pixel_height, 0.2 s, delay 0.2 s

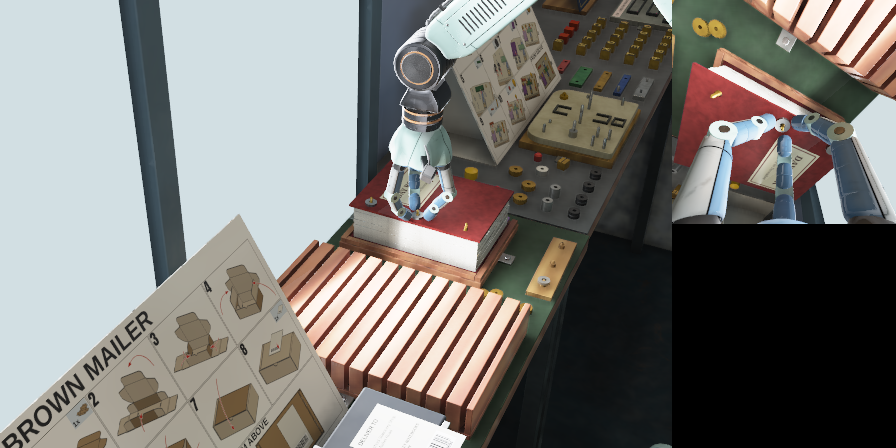R 127 800 1228, 0 100 0, -89 0 46, 21, tips 0 -20 146, 15 10 146, -15 10 146. Base. Camera 894, 0 56 83, 100 0 0

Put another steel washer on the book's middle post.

R416203103500500500504t500497501i501500500m499501500
